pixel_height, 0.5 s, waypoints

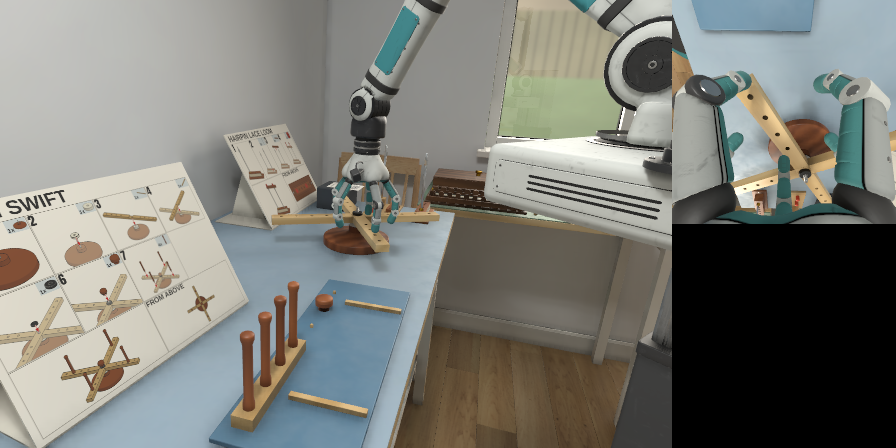R 73 302 1002, 0 100 1, -34 -1 94, 117, tips 0 -69 147, 62 -20 147, 38 53 147, -38 52 147, -62 -20 147. Camera 428, 1 31 95, 100 -4 0

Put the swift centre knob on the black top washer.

R348241112499479500463t500516500i479507500m487483500r513482500l520507500
